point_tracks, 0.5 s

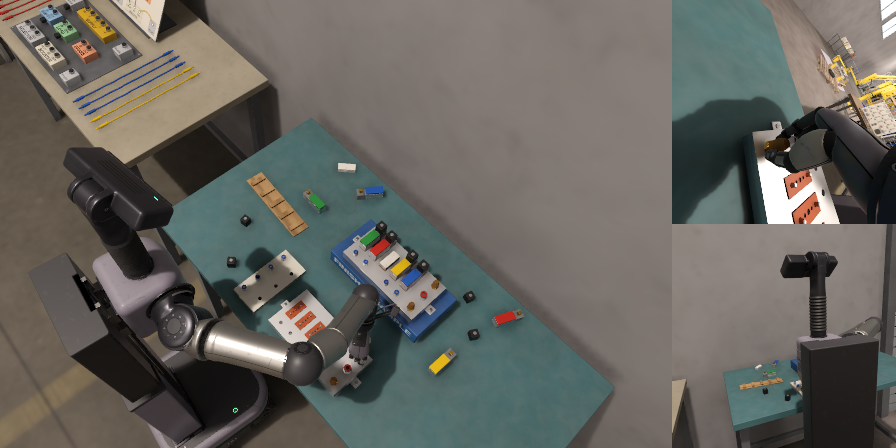R 67 359 1446, -3 51 86, -15 85 -51, 7, tips 14 26 105, 13 53 105, 5 38 52, -9 36 47. Base. Camera 2323, 4 -51 -86
0: (363.0, 340.7, 1.342)
1: (360.4, 349.9, 1.452)
2: (359.1, 359.5, 1.439)
3: (0.014, 0.026, 0.105)
4: (0.013, 0.053, 0.105)
5: (0.005, 0.038, 0.052)
6: (-0.009, 0.036, 0.047)
base: (0.000, 0.000, 0.000)

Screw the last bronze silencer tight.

0: (363.7, 341.1, 1.342)
1: (355.4, 350.8, 1.451)
2: (365.3, 359.6, 1.439)
3: (0.013, 0.018, 0.105)
4: (0.013, 0.058, 0.105)
5: (0.005, 0.036, 0.058)
6: (-0.009, 0.034, 0.052)
